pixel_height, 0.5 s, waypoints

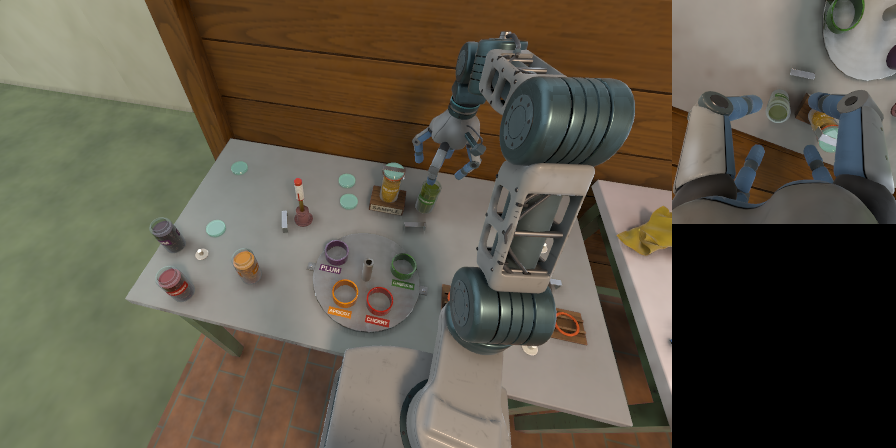R 268 554 569, 0 100 0, -84 0 54, 87, tips 0 -51 158, 55 0 158, 0 55 158, -55 0 158. Base. Camera 756, 0 82 57, 100 0 0

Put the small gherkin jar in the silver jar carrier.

R437169171500527500477t500507499i488500499m500488499r512500499 B500500500
